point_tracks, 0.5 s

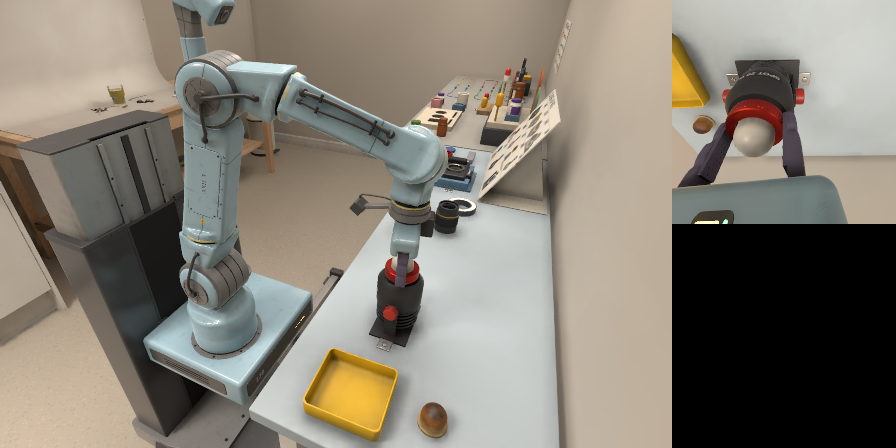R 123 61 670, 0 85 53, 23 -51 82, 58. Camera 538, 0 -85 -53
0: (410.0, 198.0, 0.606)
1: (400.8, 269.6, 0.638)
2: (404.3, 244.2, 0.702)

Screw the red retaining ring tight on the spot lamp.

0: (425.2, 203.7, 0.590)
1: (398.8, 266.7, 0.645)
2: (433.4, 259.2, 0.663)
